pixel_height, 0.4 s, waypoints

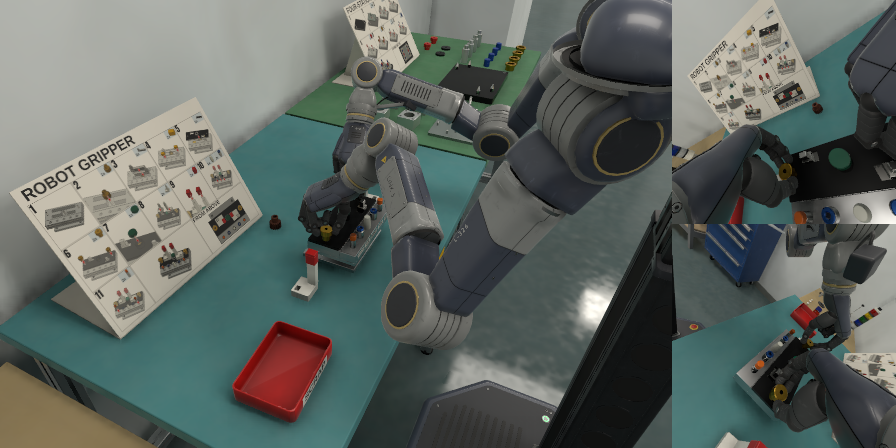R 54 601 899, 0 100 0, -24 0 -97, 17, tips 13 32 123, 23 65 125, 6 63 124, -10 40 62, -21 39 56. L -16 601 756, 0 100 0, 98 0 -18, 18, tips 17 -30 124, 23 -62 125, 6 -63 125, -10 -40 64, -21 -39 57. Base. Camera 701, 0 62 79, 100 -1 0

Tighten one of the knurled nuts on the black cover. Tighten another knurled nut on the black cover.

R359187100500600500484t505516495i499490497m499493497r500500496l500501497 L325228100500600500484t498486495i500505498m500508496r500500496l500499496 B500500500
